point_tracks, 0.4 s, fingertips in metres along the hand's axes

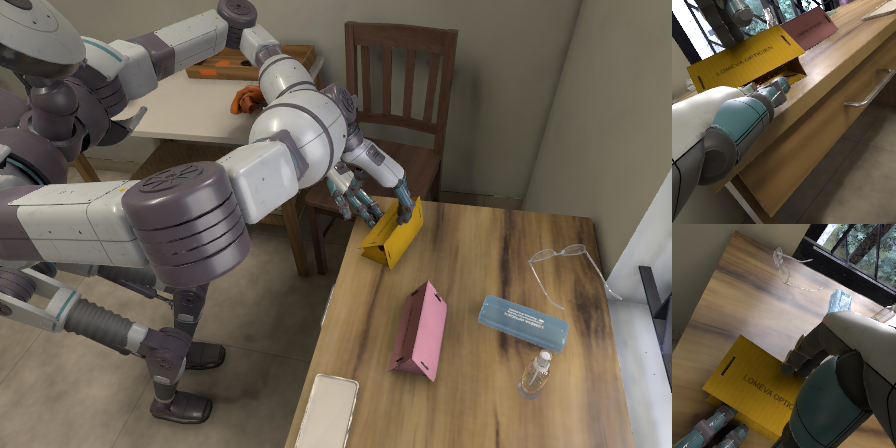R 98 -48 992, 0 65 76, 86 38 -33, 109, tips 22 -14 152, 29 111 157, 6 121 155. L 32 -10 1187, 13 89 44, -63 -27 73, 36, tips 73 -128 91, 37 -178 119, 5 -192 122. Base. Camera 1548, -10 -69 -71
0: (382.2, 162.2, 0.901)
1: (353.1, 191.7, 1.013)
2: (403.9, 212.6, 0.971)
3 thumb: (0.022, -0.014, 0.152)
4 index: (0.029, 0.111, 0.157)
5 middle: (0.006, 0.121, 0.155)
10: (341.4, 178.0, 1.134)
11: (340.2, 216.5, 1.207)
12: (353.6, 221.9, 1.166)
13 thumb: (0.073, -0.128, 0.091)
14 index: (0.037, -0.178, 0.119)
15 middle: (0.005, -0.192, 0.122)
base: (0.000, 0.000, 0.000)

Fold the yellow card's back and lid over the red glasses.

0: (386.3, 171.6, 0.912)
1: (352.7, 196.6, 1.025)
2: (406.2, 221.7, 0.986)
3 thumb: (0.021, -0.014, 0.152)
4 index: (0.030, 0.133, 0.152)
5 middle: (0.006, 0.130, 0.157)
10: (344.7, 182.5, 1.137)
11: (342.6, 220.3, 1.209)
12: (352.6, 225.1, 1.181)
13 thumb: (0.072, -0.128, 0.091)
14 index: (0.037, -0.177, 0.119)
15 middle: (0.003, -0.177, 0.139)
